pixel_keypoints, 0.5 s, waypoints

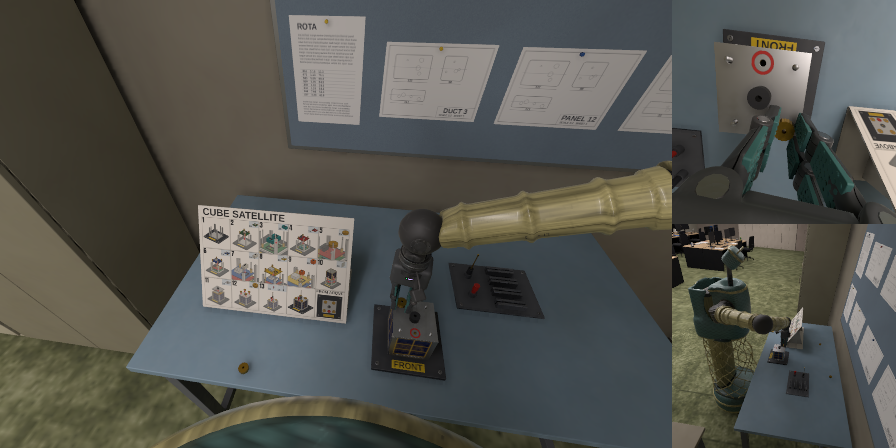R 163 184 696, 0 73 68, -95 -21 23, 20. Base. Camera 748, 0 -73 -68

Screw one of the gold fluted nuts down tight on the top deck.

R574564500567618491562602510 B500500500
